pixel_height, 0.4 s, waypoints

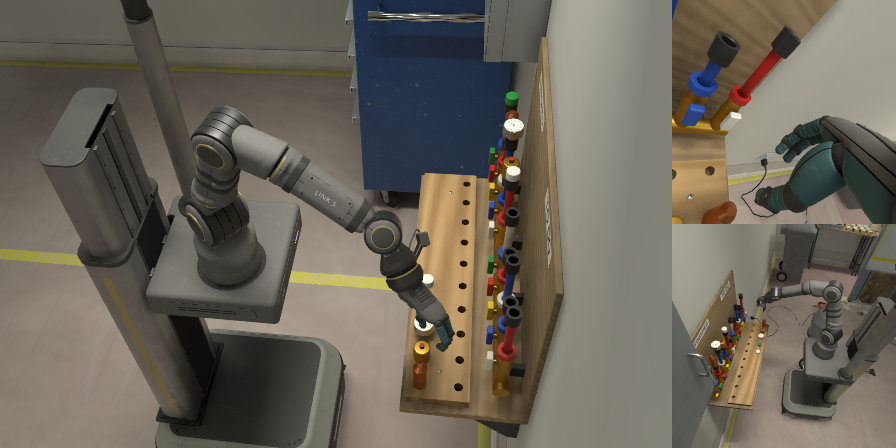R 92 1142 716, 5 100 -6, 58 -7 -81, 41, tips 13 12 105, 20 66 105, 5 66 105. Base. Camera 1348, -5 76 65, 100 7 0

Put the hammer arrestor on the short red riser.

R419360107500501500499t500500500i500500500m500500501 B500500500
